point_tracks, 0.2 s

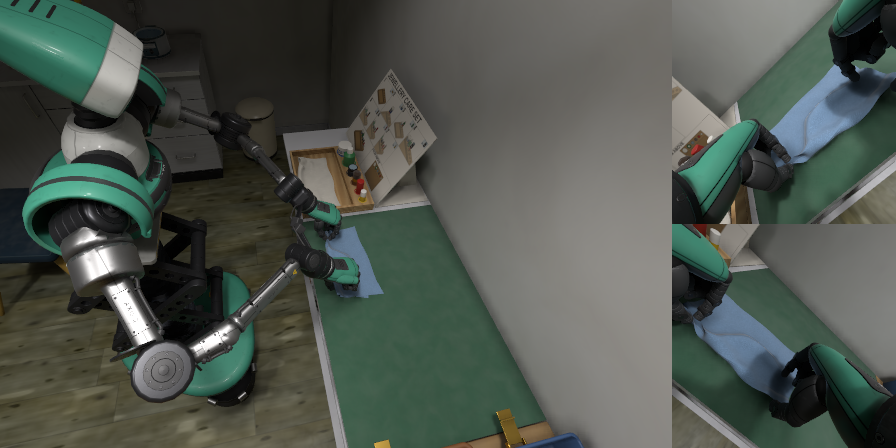R 14 161 955, -3 65 76, 93 -25 25, 24, tips 15 20 124, 15 73 125, 7 44 74, -10 40 66, -22 39 59. L -24 40 1074, -3 65 76, -100 4 -7, 0, tips 15 -39 123, 17 -53 124, 6 -45 62, -10 -43 56, -22 -42 51. Base. Camera 863, 5 -65 -76
0: (342.4, 257.1, 0.863)
1: (332.7, 284.9, 0.949)
2: (347.8, 280.2, 0.960)
3: (0.015, 0.020, 0.124)
4: (0.015, 0.073, 0.125)
5: (0.007, 0.044, 0.074)
6: (-0.010, 0.040, 0.066)
7: (-0.022, 0.039, 0.059)
10: (327.6, 209.1, 0.983)
11: (323.7, 236.2, 1.074)
12: (330.3, 235.9, 1.075)
13: (0.015, -0.039, 0.123)
14: (0.017, -0.053, 0.124)
15: (0.006, -0.045, 0.062)
16: (-0.010, -0.043, 0.056)
17: (-0.022, -0.042, 0.051)
base: (0.000, 0.000, 0.000)

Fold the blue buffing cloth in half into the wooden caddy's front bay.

0: (343.5, 259.3, 0.868)
1: (333.1, 287.0, 0.953)
2: (349.4, 281.8, 0.965)
3: (0.015, 0.017, 0.124)
4: (0.015, 0.076, 0.125)
5: (0.007, 0.044, 0.075)
6: (-0.010, 0.041, 0.065)
7: (-0.021, 0.039, 0.059)
10: (327.7, 208.5, 0.981)
11: (323.8, 235.6, 1.072)
12: (330.4, 235.4, 1.073)
13: (0.016, -0.049, 0.120)
14: (0.018, -0.043, 0.121)
17: (-0.021, -0.041, 0.052)
